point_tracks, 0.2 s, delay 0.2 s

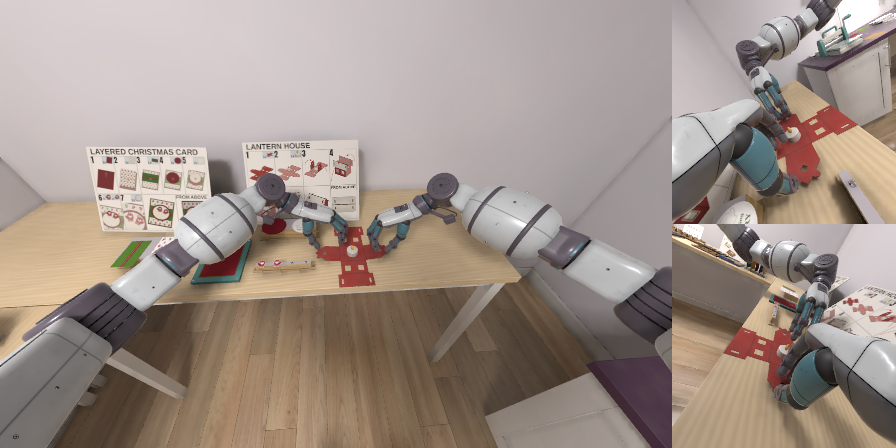R 154 74 739, -19 82 54, -98 -21 -2, 16, tips 21 39 153, 29 75 154, 6 76 155. L -24 57 747, 27 77 58, -96 25 11, 61, tips 21 -16 153, 30 -98 155, 6 -98 154. Base. Head -3 41. Camera 576, 0 -75 -66
0: (393.6, 214.9, 0.674)
1: (387.0, 246.5, 0.740)
2: (376.3, 244.2, 0.739)
3: (0.021, 0.039, 0.153)
4: (0.029, 0.075, 0.154)
5: (0.006, 0.076, 0.155)
10: (316.4, 211.4, 0.677)
11: (316.1, 243.1, 0.752)
12: (339.5, 237.2, 0.742)
13: (0.021, -0.016, 0.153)
14: (0.030, -0.098, 0.155)
15: (0.006, -0.098, 0.154)
base: (0.000, 0.000, 0.000)
head: (-0.049, 0.720)

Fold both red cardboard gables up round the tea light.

0: (395.8, 217.4, 0.651)
1: (386.0, 248.8, 0.719)
2: (379.7, 247.4, 0.718)
3: (0.021, 0.044, 0.152)
4: (0.029, 0.075, 0.155)
10: (316.8, 213.1, 0.658)
11: (318.8, 245.1, 0.730)
12: (338.3, 240.1, 0.723)
13: (0.021, -0.021, 0.153)
